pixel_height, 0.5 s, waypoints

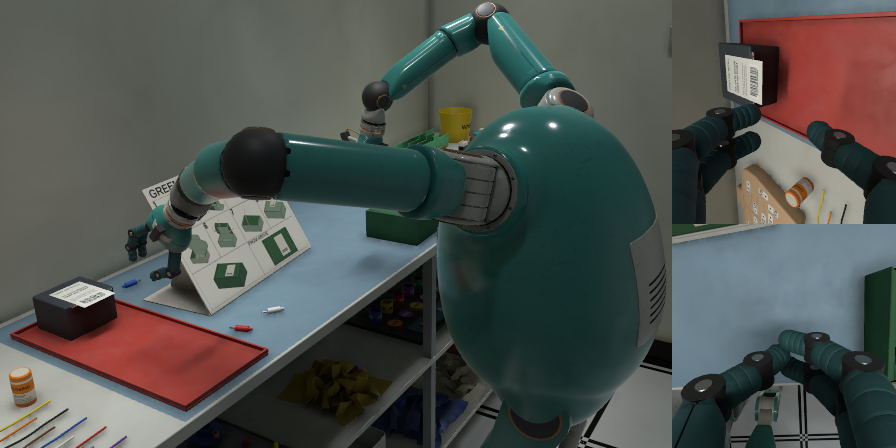R 41 532 1679, -18 98 10, 57 2 82, 0, tips 0 -4 144, 12 4 146, -12 4 146. L -371 520 1249, -56 74 38, 62 67 -41, 34, tips 0 26 146, 12 -25 146, -12 -25 147. Base. Camera 709, -1 34 94, 100 4 0

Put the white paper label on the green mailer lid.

R361190176500500500501t500500499i500500499m500500499 L113290109510500514499t500499500i500500500m500501500 B500500500
